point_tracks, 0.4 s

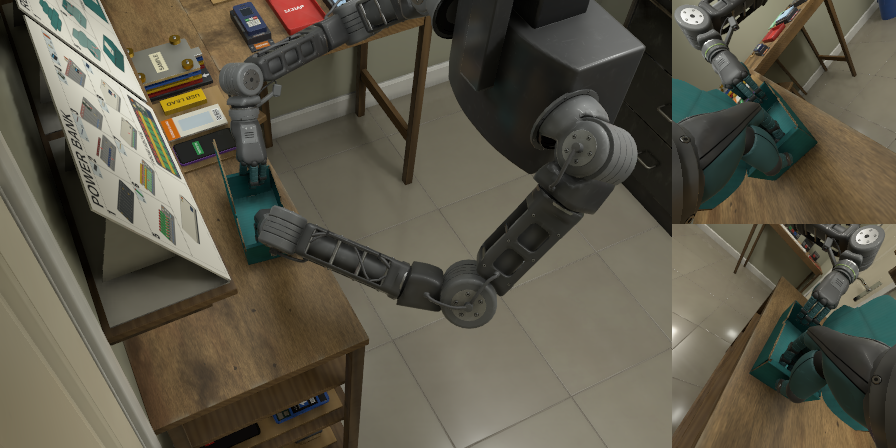R -187 -109 1669, -14 63 77, 27 77 -58, 12, tips 15 37 122, 23 64 125, 5 64 125, -10 43 56. L -130 49 1555, -14 62 77, 20 78 -59, 4, tips 15 -39 123, 20 -59 125, 4 -58 125, -13 -56 122. Base. Camera 2110, 0 -60 -80
0: (255.4, 137.0, 1.577)
1: (251.0, 169.8, 1.678)
2: (253.9, 180.2, 1.659)
3: (0.015, 0.037, 0.122)
4: (0.023, 0.064, 0.125)
5: (0.005, 0.064, 0.125)
6: (-0.010, 0.043, 0.056)
10: (277.8, 210.3, 1.462)
11: (274.0, 250.7, 1.548)
12: (272.3, 241.7, 1.562)
13: (0.015, -0.039, 0.123)
14: (0.020, -0.059, 0.125)
15: (0.004, -0.058, 0.125)
16: (-0.013, -0.056, 0.122)
base: (0.000, 0.000, 0.000)

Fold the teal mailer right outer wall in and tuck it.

0: (235.1, 132.5, 1.585)
1: (232.1, 167.7, 1.682)
2: (234.5, 174.0, 1.670)
3: (0.019, 0.058, 0.112)
4: (0.021, 0.047, 0.119)
5: (0.005, 0.050, 0.119)
10: (264.8, 204.8, 1.471)
11: (261.9, 245.1, 1.557)
12: (259.8, 237.7, 1.569)
13: (0.015, -0.062, 0.112)
14: (0.020, -0.040, 0.116)
15: (0.005, -0.053, 0.123)
16: (-0.012, -0.051, 0.120)
